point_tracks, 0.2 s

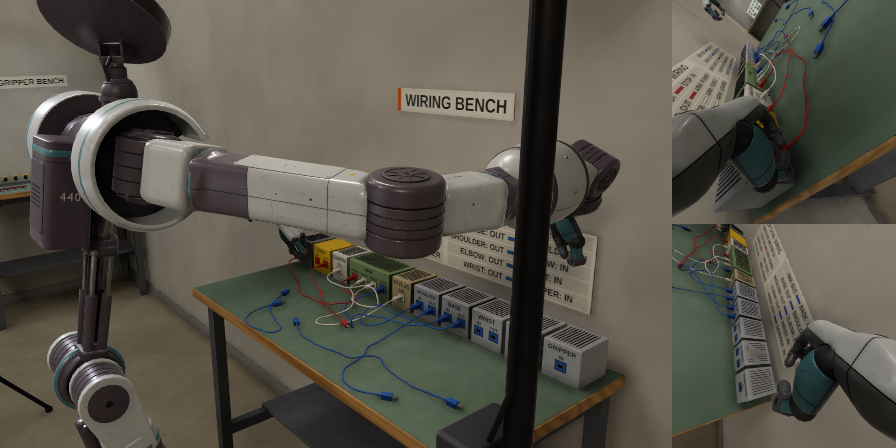R 496 79 1303, 22 94 25, 4 -27 96, 14, tips 24 34 133, 26 83 136, 9 55 93. L -126 121 2202, 28 86 43, -61 -19 77, 0, tips 25 -44 134, 27 -70 135, 9 -56 79. Base. Camera 739, -2 -96 -27
0: (562.4, 206.5, 1.273)
1: (572.1, 263.0, 1.287)
2: (566.8, 257.7, 1.320)
3: (0.024, 0.034, 0.133)
4: (0.026, 0.083, 0.136)
5: (0.009, 0.055, 0.093)
10: (289.1, 228.2, 2.150)
11: (298.1, 256.2, 2.210)
12: (301.3, 257.5, 2.194)
13: (0.025, -0.044, 0.134)
14: (0.027, -0.070, 0.135)
15: (0.009, -0.056, 0.079)
base: (0.000, 0.000, 0.000)

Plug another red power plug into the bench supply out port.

0: (562.5, 206.7, 1.273)
1: (572.2, 263.2, 1.287)
2: (566.9, 257.9, 1.320)
3: (0.024, 0.033, 0.133)
4: (0.025, 0.082, 0.135)
10: (288.1, 228.1, 2.151)
11: (300.0, 254.4, 2.214)
12: (303.0, 255.7, 2.199)
13: (0.027, -0.066, 0.122)
14: (0.032, -0.048, 0.120)
15: (0.009, -0.055, 0.079)
